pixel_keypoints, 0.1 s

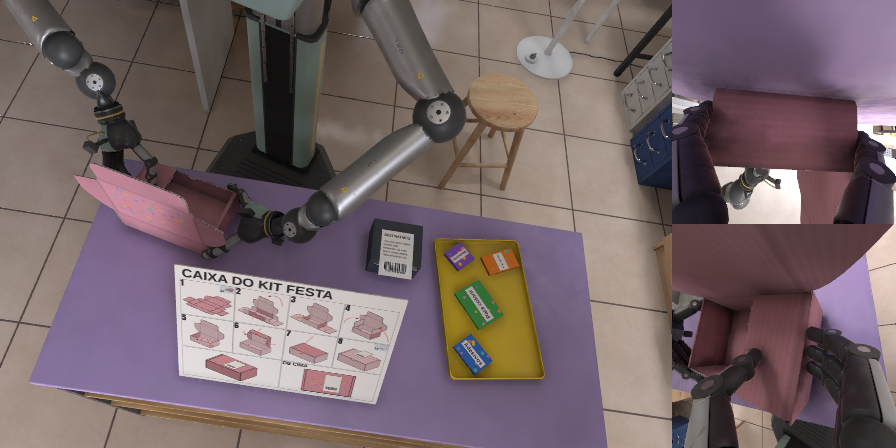R -457 -97 1112, 21 88 43, -95 7 32, 50, tips 0 -35 145, 23 33 147, 0 33 147, -23 33 146. L -273 -3 1134, -85 -3 53, -31 84 -45, 126, tips 0 86 138, 23 -80 143, 0 -84 140, -23 -88 137. Base. Camera 1899, 10 -44 -89

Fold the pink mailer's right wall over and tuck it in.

R296361502320437511295433503t500503499i500499500m500499500r500499500 L423500502371537502397460502t500479509i500515506m500513506r500505502 B500500500
